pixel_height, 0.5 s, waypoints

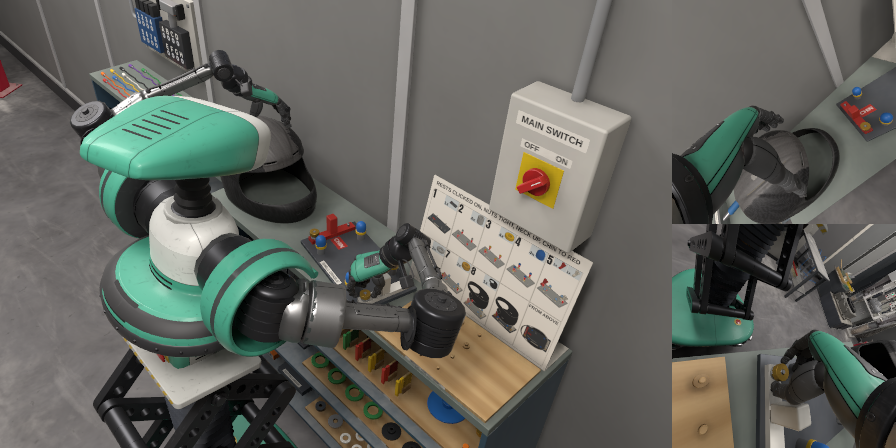R 68 1053 1045, 0 98 18, -100 0 1, 18, tips 15 24 125, 15 70 125, 7 43 74, -10 40 66, -22 39 60. L -185 784 1400, -1 100 0, -86 -1 -51, 96, tips 15 12 123, 21 -106 124, 4 -106 125, -13 -107 122, -28 -104 102. Base. Camera 1095, 0 62 78, 100 0 0

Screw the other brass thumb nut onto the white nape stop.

R364293042500500500492t500506500i500496501m500500500r500500500l501500499 L267128311 B500500500
